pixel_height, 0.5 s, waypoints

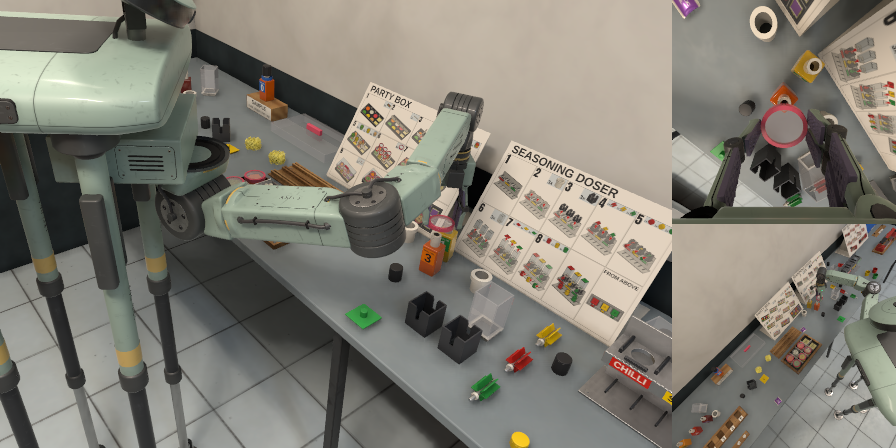R 281 656 1038, 1 100 -1, 100 -1 4, 57. Base. Camera 819, 4 55 83, 100 -7 0

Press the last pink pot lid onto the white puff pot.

R359190163500498501482 B500500500
